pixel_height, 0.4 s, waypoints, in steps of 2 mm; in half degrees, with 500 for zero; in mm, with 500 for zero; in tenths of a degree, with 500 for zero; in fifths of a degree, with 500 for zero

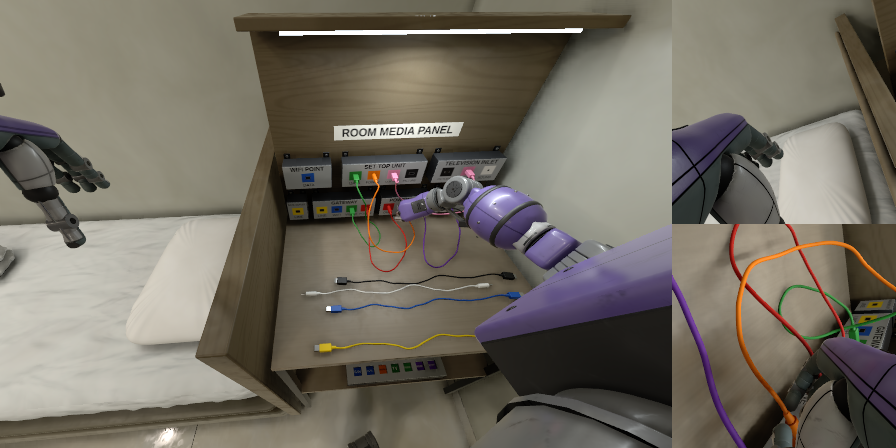R 242 521 550, 12 73 67, -95 27 -12, 6, tips 18 32 107, 18 62 108, 7 44 74, -10 41 66. L -321 189 217, 0 100 0, 45 0 -89, 96, tips 15 12 123, 21 -106 124, 4 -106 125, -13 -107 122. Base. Head -27 46. Camera 1376, 0 72 70, 100 0 0

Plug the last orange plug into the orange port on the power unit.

R407214428500500500494t500505500i501492500m500500499r500500500 L084205594 B500500500
